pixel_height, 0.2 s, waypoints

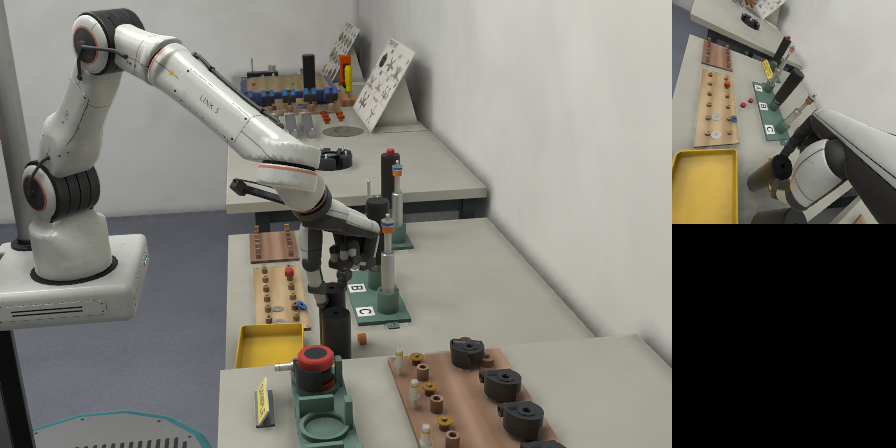R -21 566 1191, 0 100 0, 56 0 83, 23, tips 21 35 176, 22 96 178, 9 62 92, -14 58 82, -31 58 74. Base. Camera 701, -1 35 94, 100 3 0

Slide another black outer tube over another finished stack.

R332272165500500500485t503524493i503475493m500501497r500501498l500501498
